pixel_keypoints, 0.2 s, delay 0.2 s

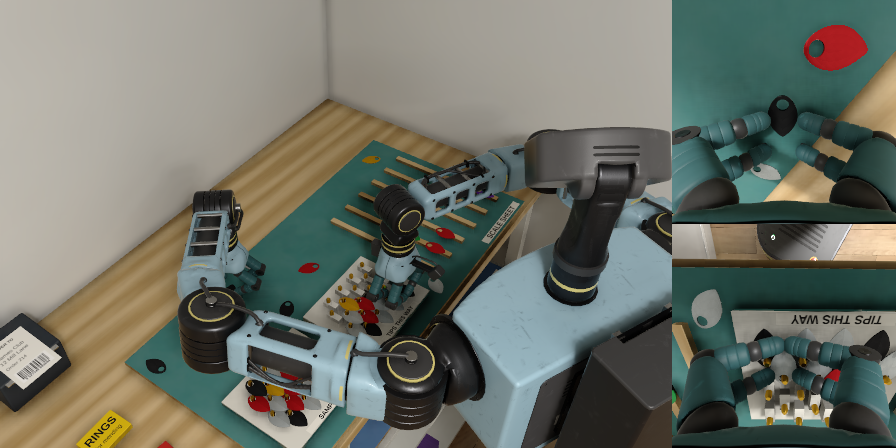R 116 139 1304, 5 74 67, -57 57 -59, 0, tips 19 -7 108, 19 7 108, -19 16 109, -19 -17 109. L -205 128 1352, 2 70 71, -99 -9 13, 22, tips 19 19 108, 19 -19 108, -19 -20 109, -19 20 109. Base. Camera 1023, -2 -72 -69

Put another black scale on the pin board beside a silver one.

R561540500t500498501i500501500m500499499r500502499 L387535501387595501405598501t500496501i500503501m500505500r500495500 B500500500
